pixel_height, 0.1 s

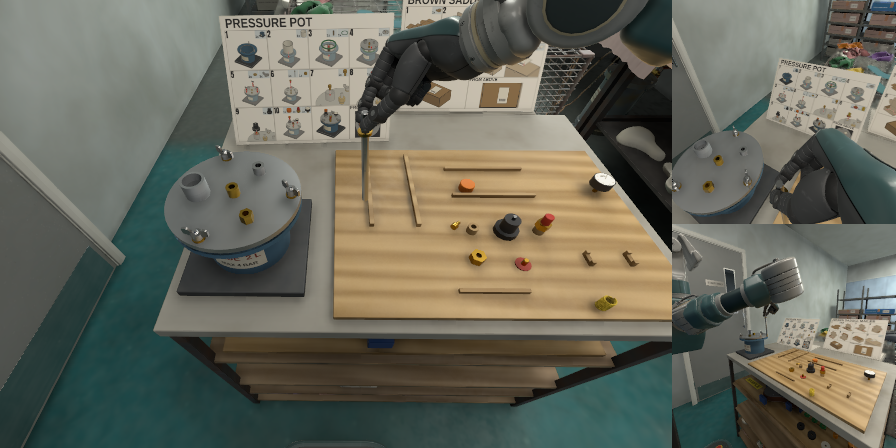R 37 219 340, -55 82 -16, -22 4 97, 0, tips 15 37 124, 16 55 125, 7 45 63, -10 43 57, -21 39 53. Base. Head 0 52. Camera 540, 0 79 62, 100 0 0

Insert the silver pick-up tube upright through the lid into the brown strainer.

R322104333501482503500t504519492i504480491m500500500r500500500l500501500
